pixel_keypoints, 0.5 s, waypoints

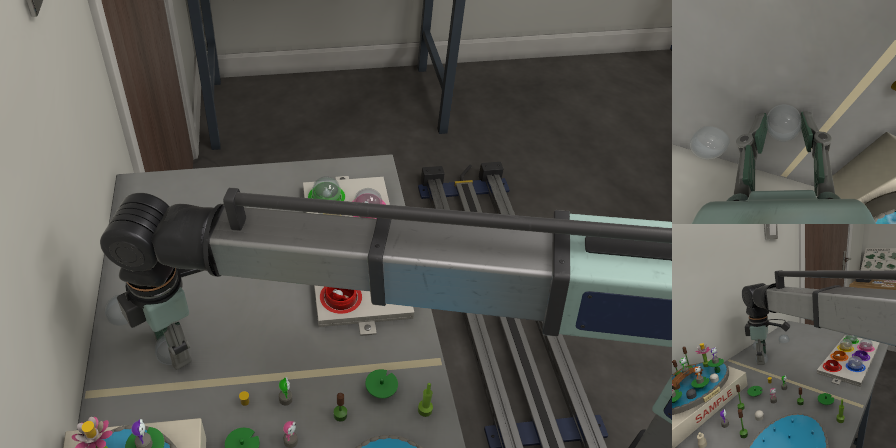R -230 169 1016, 1 70 71, 58 58 -57, 43. Base. Camera 861, 0 -70 -72

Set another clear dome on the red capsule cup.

R465510518465574519472620516 B500500500
